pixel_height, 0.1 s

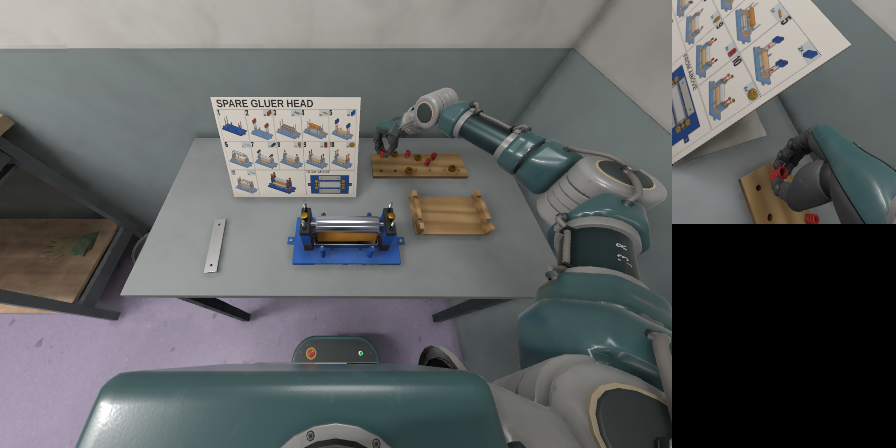R 151 499 556, 0 100 1, -58 -1 82, 8, tips 15 36 124, 24 59 125, 6 59 125, -10 43 56, -22 42 51. Base. Head 0 60. Camera 603, 0 86 50, 100 0 0

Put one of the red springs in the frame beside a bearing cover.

R381158120500482501492t500503499i499496499m500499499r499500500l500500500 B500500500
